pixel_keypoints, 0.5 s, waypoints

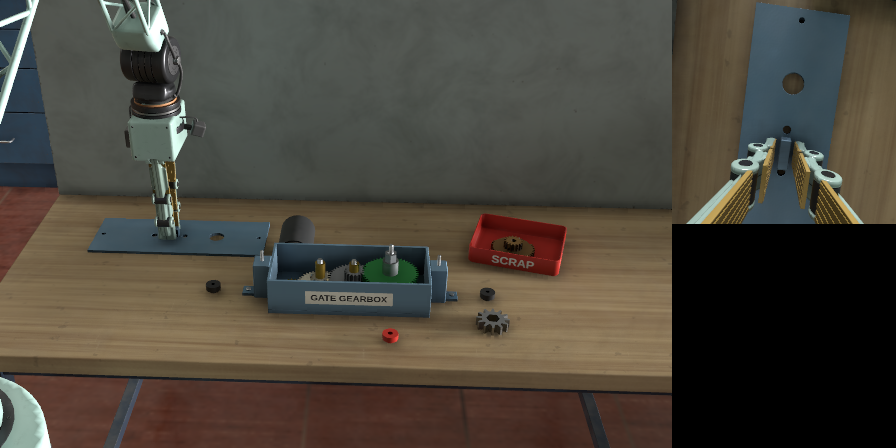R -330 0 1704, 0 87 50, -5 49 -87, 25. Base. Camera 884, 1 -87 -50

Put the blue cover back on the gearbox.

R327412498334488493332499502 B500500500
